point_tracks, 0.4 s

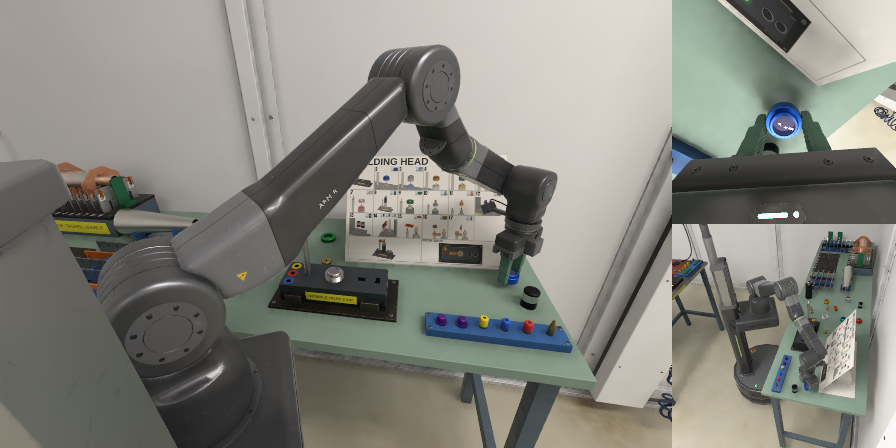R 417 120 735, 6 88 46, 84 -30 46, 42. Base. Camera 504, -6 -88 -46
0: (519.3, 229.2, 0.679)
1: (500.8, 277.8, 0.721)
2: (515.6, 268.2, 0.749)
base: (0.000, 0.000, 0.000)

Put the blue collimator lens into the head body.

0: (486.9, 216.0, 0.662)
1: (472.0, 266.5, 0.703)
2: (483.3, 256.9, 0.733)
